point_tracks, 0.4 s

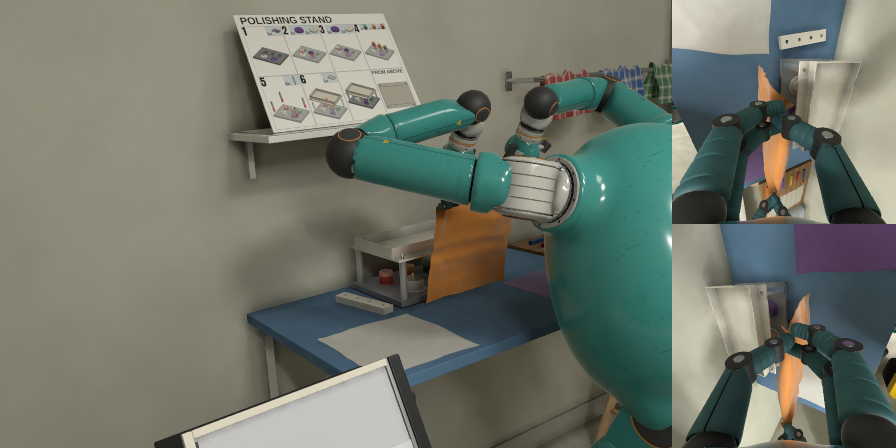R 410 -79 1578, -18 80 57, 51 57 -65, 0, tips 0 3 143, 12 15 146, -12 8 146. L 243 -50 1481, -16 81 57, -49 -57 66, 0, tips 0 -7 141, 12 -7 144, -12 -3 143. Base. Camera 558, -7 -97 -21
0: (522.5, 146.7, 1.510)
1: (502.8, 187.9, 1.584)
2: (508.4, 192.4, 1.571)
3: (0.000, 0.003, 0.143)
4: (0.012, 0.015, 0.146)
5: (-0.012, 0.008, 0.146)
10: (457.1, 154.8, 1.413)
11: (440.2, 198.5, 1.488)
12: (445.5, 203.3, 1.474)
13: (0.000, -0.007, 0.141)
14: (0.012, -0.007, 0.144)
15: (-0.012, -0.003, 0.143)
base: (0.000, 0.000, 0.000)

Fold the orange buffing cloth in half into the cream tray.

0: (518.9, 133.2, 1.511)
1: (493.6, 168.7, 1.598)
2: (498.5, 174.2, 1.588)
3: (0.000, 0.008, 0.141)
4: (0.012, 0.010, 0.145)
5: (-0.012, 0.002, 0.144)
10: (453.6, 140.3, 1.414)
11: (431.1, 177.6, 1.502)
12: (435.7, 183.6, 1.491)
13: (0.000, -0.024, 0.129)
14: (0.012, 0.008, 0.137)
15: (-0.012, 0.009, 0.137)
